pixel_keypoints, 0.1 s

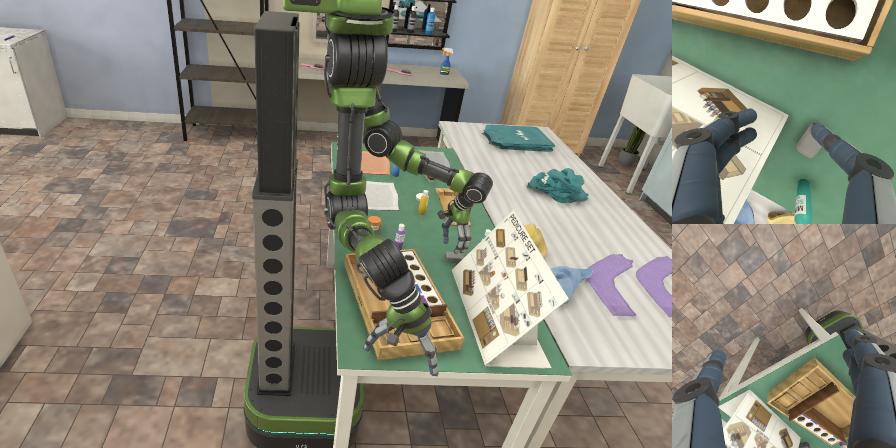R 140 282 1018, -7 83 56, -89 -31 35, 126, tips 0 -75 146, 12 74 147, -12 74 147. L 399 69 1620, -9 93 36, -36 -37 86, 59, tips 0 39 145, 12 -38 147, -12 -38 147. Base. Camera 1866, 7 -83 -56

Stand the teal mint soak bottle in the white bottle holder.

R572634500596715500533674500 L625473507612513512623529504t500500500i500500500m500500500 B500500500
